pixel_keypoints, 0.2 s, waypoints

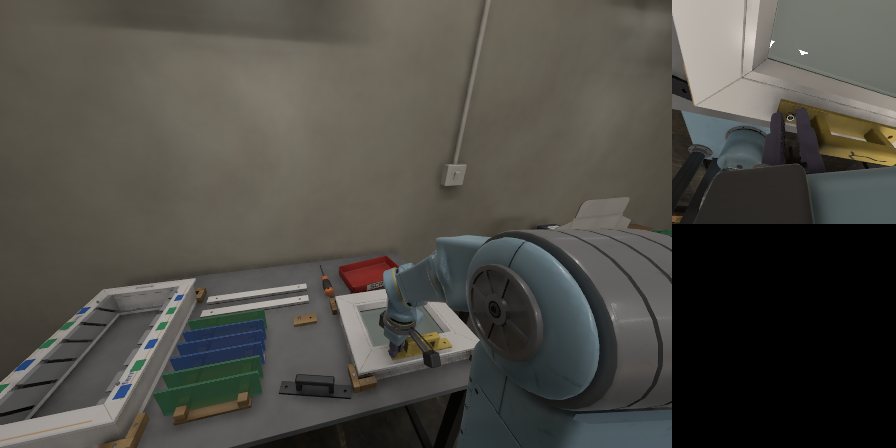R 141 305 540, -1 91 41, 75 -27 60, 12. Camera 557, 0 -92 -40

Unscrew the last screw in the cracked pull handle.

R562630503550688514562683493
